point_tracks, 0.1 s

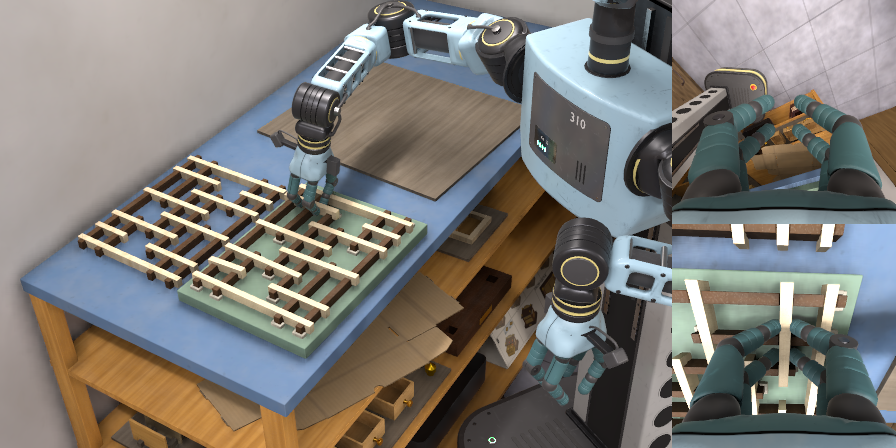R -47 -40 1826, -6 75 66, 54 -53 65, 5, tips 18 -9 131, 19 12 130, -19 11 130, -19 -11 130. L 306 212 1302, 5 80 60, -88 32 -35, 20, tips 19 18 131, 19 -18 131, -19 -18 131, -19 18 131. Base. Camera 1911, -6 -80 -60
0: (312.7, 150.5, 1.747)
1: (306.4, 205.1, 1.818)
2: (313.8, 198.1, 1.834)
3: (0.018, -0.009, 0.131)
4: (0.019, 0.012, 0.130)
5: (-0.019, 0.011, 0.130)
6: (-0.019, -0.011, 0.130)
10: (573.0, 314.8, 1.229)
11: (552.0, 386.8, 1.295)
12: (575.6, 375.8, 1.309)
13: (0.019, 0.018, 0.131)
14: (0.019, -0.018, 0.131)
15: (-0.019, -0.018, 0.131)
16: (-0.019, 0.018, 0.131)
base: (0.000, 0.000, 0.000)

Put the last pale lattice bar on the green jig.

0: (313.0, 154.8, 1.753)
1: (307.5, 208.4, 1.825)
2: (313.4, 202.8, 1.838)
3: (0.018, 0.013, 0.118)
4: (0.019, -0.022, 0.108)
5: (-0.019, -0.021, 0.109)
6: (-0.019, 0.021, 0.110)
10: (572.5, 314.8, 1.230)
11: (551.6, 386.8, 1.295)
12: (575.2, 375.7, 1.309)
13: (0.019, 0.017, 0.131)
16: (-0.019, 0.018, 0.130)
